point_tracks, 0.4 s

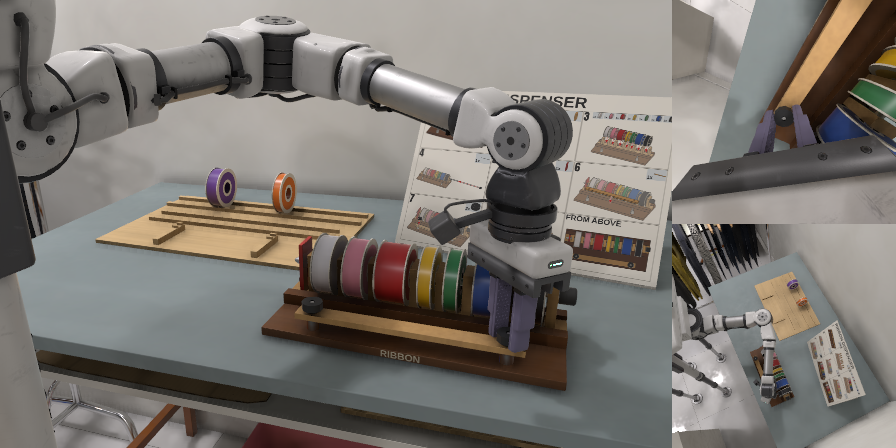R 194 122 638, 1 94 34, -38 -31 87, 25. Base. Camera 383, -2 -94 -33
0: (517.9, 231.8, 0.597)
1: (520.9, 341.2, 0.618)
2: (495.2, 322.3, 0.657)
base: (0.000, 0.000, 0.000)

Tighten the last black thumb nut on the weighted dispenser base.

0: (518.0, 231.7, 0.597)
1: (521.8, 339.5, 0.622)
2: (494.2, 323.8, 0.654)
